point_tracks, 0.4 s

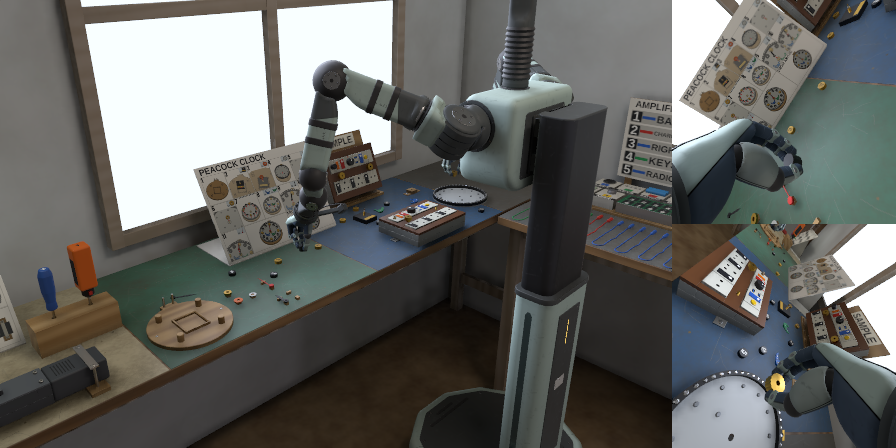R 422 -187 2120, 2 91 41, -97 11 -20, 15, tips 12 25 104, 21 53 106, 5 51 105, -9 36 47. L -90 58 1599, 2 92 40, 52 33 -79, 11, tips 13 -27 104, 20 -50 105, 5 -51 105, -8 -36 47. Base. Camera 800, -2 -92 -40
0: (455.1, 138.4, 2.070)
1: (457.3, 170.5, 2.123)
2: (448.3, 171.3, 2.116)
3: (0.012, 0.025, 0.104)
4: (0.021, 0.053, 0.106)
5: (0.005, 0.051, 0.105)
6: (-0.009, 0.036, 0.047)
10: (299.5, 203.2, 1.551)
11: (304.3, 246.5, 1.587)
12: (298.9, 242.5, 1.611)
13: (0.013, -0.027, 0.104)
14: (0.020, -0.050, 0.105)
15: (0.005, -0.051, 0.105)
16: (-0.008, -0.036, 0.047)
base: (0.000, 0.000, 0.000)

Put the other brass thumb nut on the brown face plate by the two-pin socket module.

0: (455.3, 147.3, 1.974)
1: (453.9, 180.4, 2.030)
2: (452.1, 182.2, 2.014)
3: (0.014, 0.036, 0.101)
4: (0.019, 0.043, 0.103)
5: (0.005, 0.048, 0.104)
10: (299.5, 203.2, 1.551)
11: (303.3, 245.8, 1.591)
12: (299.8, 243.2, 1.606)
13: (0.014, -0.040, 0.100)
14: (0.019, -0.043, 0.103)
15: (0.005, -0.046, 0.103)
